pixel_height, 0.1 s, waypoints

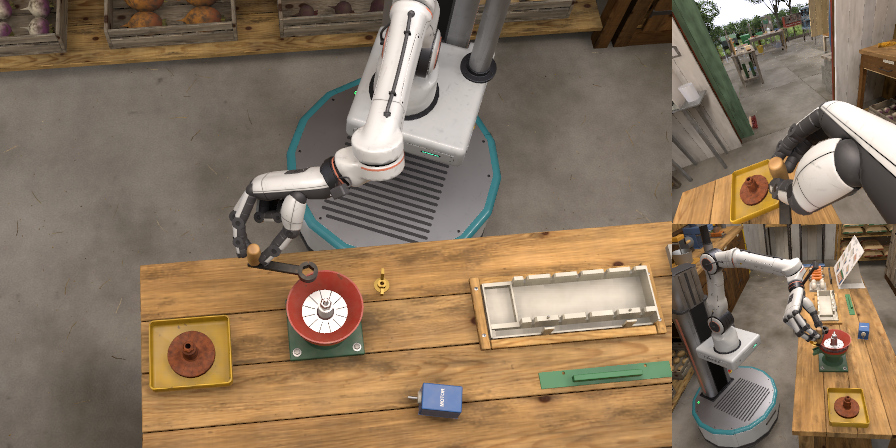R -105 1510 614, -33 69 -64, -89 0 46, 17, tips 20 48 176, 34 87 178, 9 87 177, -15 60 80, -31 59 72. Base. Camera 1764, 2 91 40, 100 -3 0

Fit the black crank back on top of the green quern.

R271265250499501500486t506528490i498487496m499488495r500500500l501499500
